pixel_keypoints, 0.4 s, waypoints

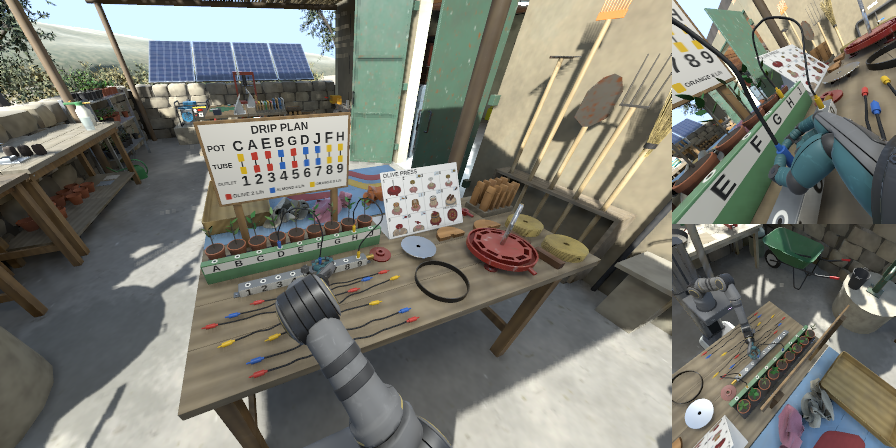R -63 129 881, -46 -34 82, 88 -23 40, 1, tips 14 29 89, 15 48 91, 6 38 52. Base. Head -20 34. Camera 1513, 0 -82 -57

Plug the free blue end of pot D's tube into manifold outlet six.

R497579507482555509484553504t502514493i503486491m500500500 B500500500
